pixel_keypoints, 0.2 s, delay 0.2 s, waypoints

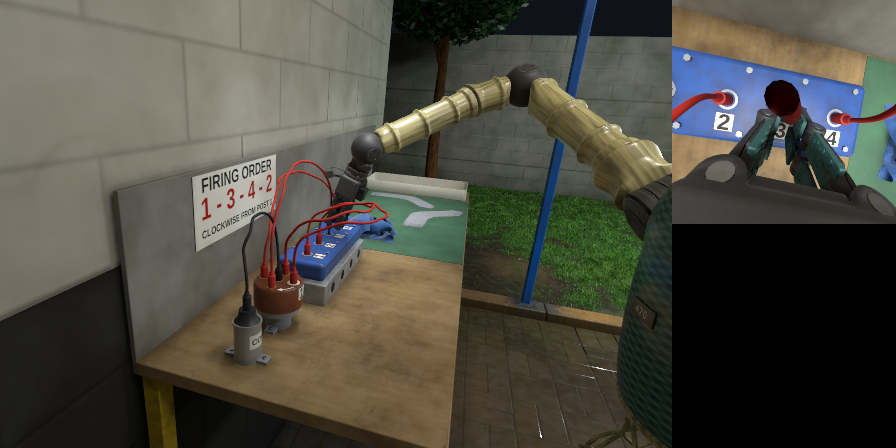R 0 -11 1216, -36 83 42, 41 -26 87, 15. Camera 520, 5 -95 -31

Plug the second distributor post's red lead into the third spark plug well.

R511450509498505512500503501
